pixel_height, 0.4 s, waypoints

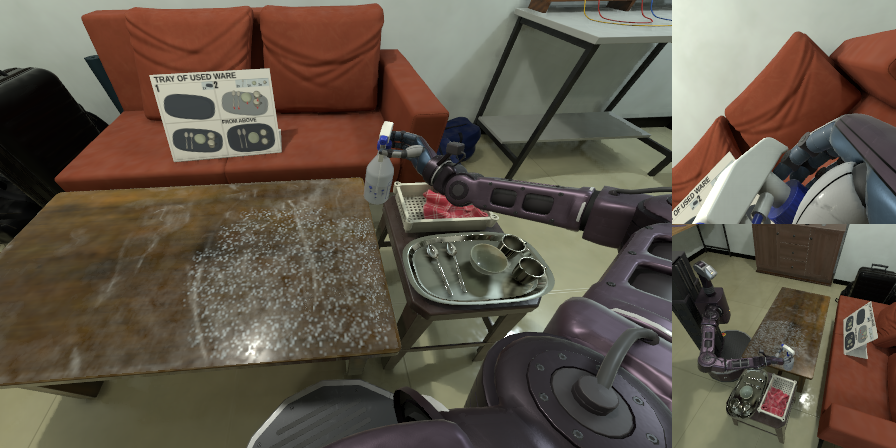R 118 314 523, -94 1 33, 33 1 94, 55, tips 13 1 104, 18 65 105, 3 72 105, -12 71 102, -23 66 92. Base. Head -24 49. Camera 572, 0 75 66, 100 0 0

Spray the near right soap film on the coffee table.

R421138268501508500481t501518499i500490498m501495499r501497500l500497500 B500500500
